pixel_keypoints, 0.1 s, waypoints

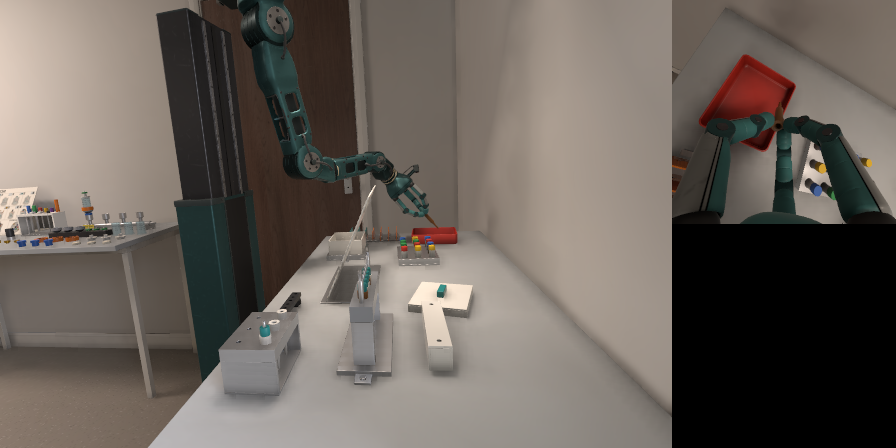R 290 -42 1257, 68 73 0, -22 20 -96, 9, tips 0 -22 152, 7 4 152, -7 4 152. Base. Camera 317, -7 -98 -18

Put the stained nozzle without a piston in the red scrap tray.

R566443507590480503590482511t500510496i494493496m506493496 B500500500
